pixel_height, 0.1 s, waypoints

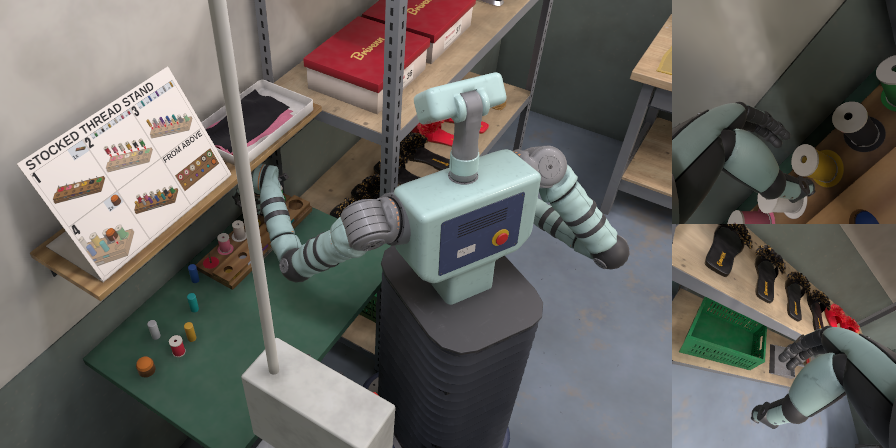R 452 1535 1513, 0 100 0, -44 0 90, 55, tips 13 5 105, 18 73 105, 3 73 106. L -297 1449 1528, 1 100 0, 81 -1 -59, 50, tips 13 -8 105, 18 -70 106, 3 -71 105. Base. Camera 1544, -2 71 71, 100 2 0

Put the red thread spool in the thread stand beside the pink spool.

R490226009500500500501t500500500i500501500m500500500 L233229106500472500501t500500500i500501500m500500500 B500500500
